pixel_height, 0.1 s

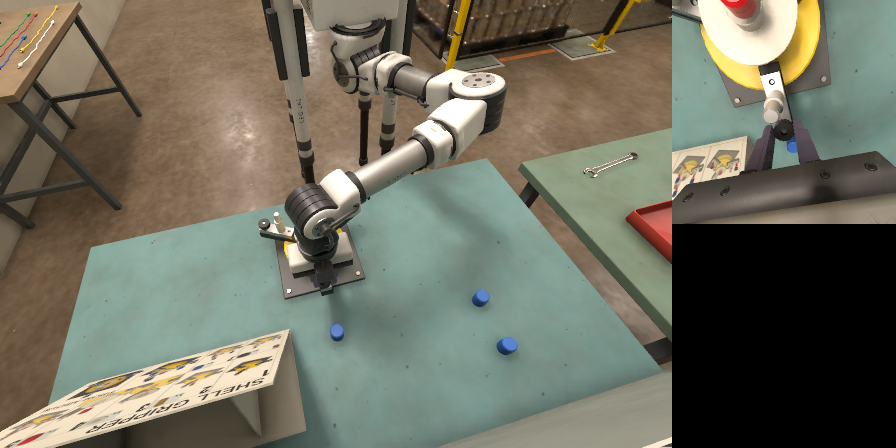R -53 572 279, 0 100 0, 97 0 24, 27. Base. Camera 679, -4 81 59, 100 5 0

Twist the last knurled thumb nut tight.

R323278107500562500473 B500500500
